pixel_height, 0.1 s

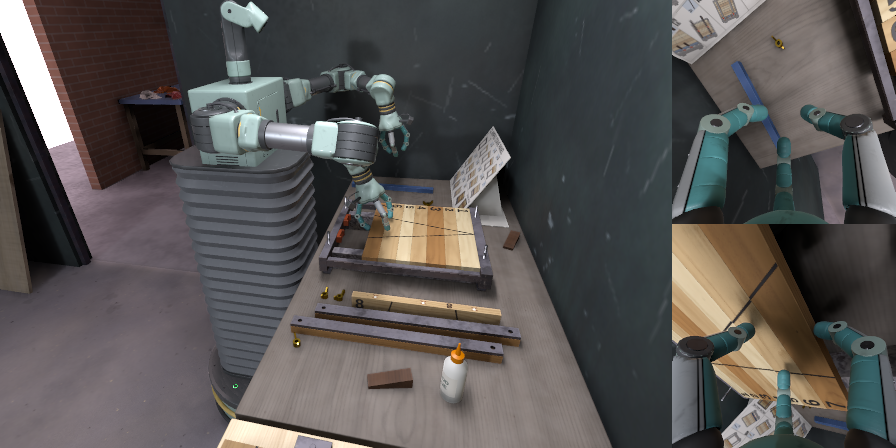R 127 564 1043, 36 93 -8, -26 19 95, 75, tips 0 -45 146, 40 23 147, -40 23 146. L 218 442 1401, 24 97 2, -20 8 -98, 44, tips 0 30 147, 26 -15 146, -26 -15 146. Base. Camera 663, -1 48 88, 100 3 0

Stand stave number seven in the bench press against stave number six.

R378221101500500500498t500501500i497498500m500500500 L395149221500500500499t500500500i499500500m501500500 B500500500
